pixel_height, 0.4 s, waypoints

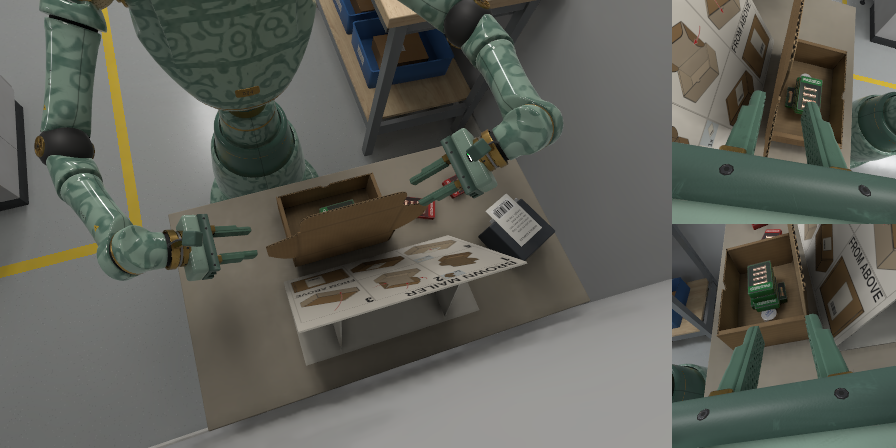R -124 765 257, 82 50 27, 32 0 -95, 40. L 204 679 340, -72 65 -24, -31 1 95, 35. Base. Camera 946, 6 93 37, 100 -6 0

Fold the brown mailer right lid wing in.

R264269181499500501500 L392205226500500500500 B500500500
